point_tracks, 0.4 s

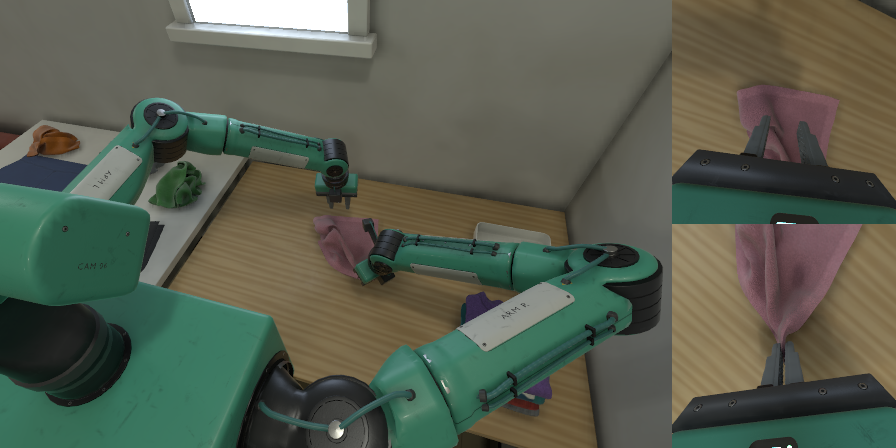R 91 134 933, -11 37 92, 85 -44 28, 4. L 10 -58 1029, 9 48 87, 99 4 -12, 36. Base. Camera 871, -5 -64 -77
0: (379.8, 261.2, 0.823)
1: (365.5, 275.8, 0.930)
2: (373.1, 271.5, 0.937)
10: (335.1, 178.7, 0.924)
11: (348.2, 203.5, 1.025)
12: (329.0, 202.8, 1.032)
base: (0.000, 0.000, 0.000)

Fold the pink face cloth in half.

0: (379.8, 261.2, 0.823)
1: (366.1, 275.5, 0.930)
2: (372.4, 271.9, 0.936)
10: (353.0, 184.7, 0.933)
11: (364.5, 206.6, 1.037)
12: (345.5, 205.8, 1.044)
